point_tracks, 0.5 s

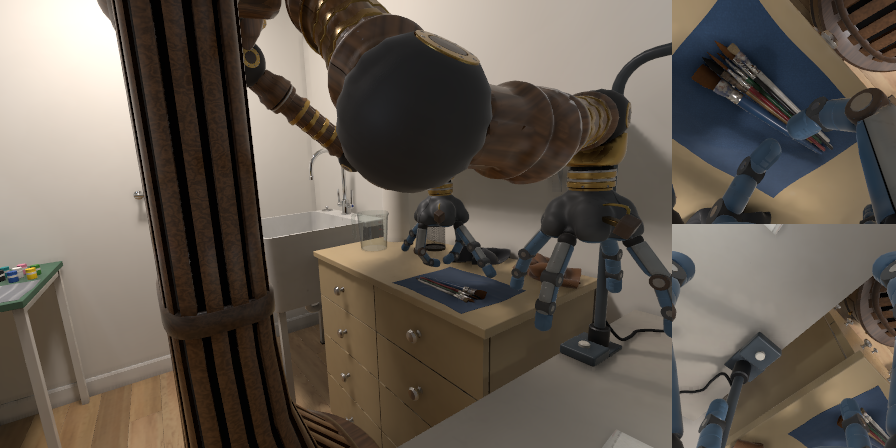R 398 123 546, 7 98 18, -50 -13 86, 195, tips 0 -110 179, 109 0 179, 0 109 179, -110 0 179. L 269 104 863, 7 98 18, -89 14 -43, 16, tips 0 18 163, 146 0 158, 0 -18 163, -146 0 157. Base. Camera 494, -7 -98 -18
0: (586.3, 226.4, 0.524)
1: (671.3, 324.7, 0.454)
2: (517.2, 281.0, 0.639)
3: (0.000, -0.110, 0.179)
4: (0.109, 0.000, 0.179)
5: (0.000, 0.109, 0.179)
6: (-0.110, 0.000, 0.179)
10: (439.6, 217.3, 0.842)
11: (435.3, 265.0, 0.855)
12: (445.8, 262.2, 0.870)
13: (0.000, 0.018, 0.163)
14: (0.146, 0.000, 0.158)
15: (0.000, -0.018, 0.163)
16: (-0.146, 0.000, 0.157)
base: (0.000, 0.000, 0.000)

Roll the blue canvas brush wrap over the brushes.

0: (586.2, 226.3, 0.524)
1: (671.4, 324.6, 0.454)
2: (517.3, 281.0, 0.639)
10: (436.4, 213.2, 0.844)
11: (431.9, 260.8, 0.858)
12: (442.4, 258.1, 0.873)
13: (0.000, 0.017, 0.163)
14: (0.146, 0.000, 0.157)
15: (0.000, -0.018, 0.162)
16: (-0.145, 0.000, 0.158)
